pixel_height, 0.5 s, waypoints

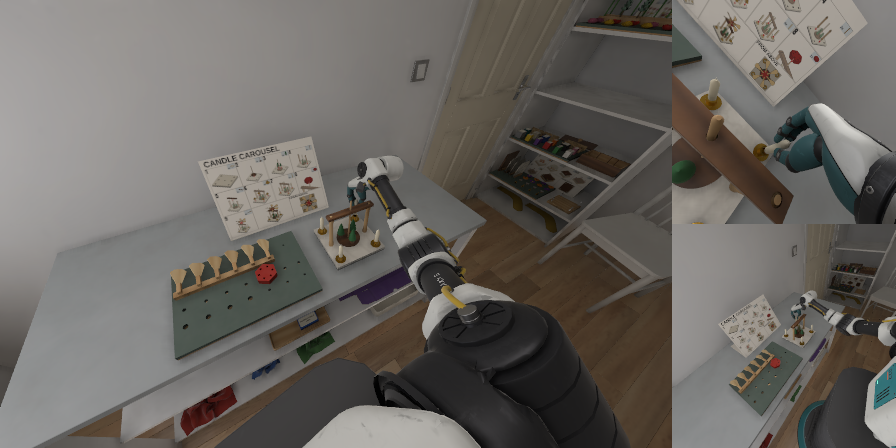R 87 578 667, 2 100 0, -68 2 73, 6, tips 15 36 124, 24 56 125, 6 57 125, -10 43 56, -22 42 51. Base. Head -36 45. Camera 683, 1 72 69, 100 -1 0

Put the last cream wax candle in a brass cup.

R355205092500500501494t501507498i499497499m501497498r500500500l500500500
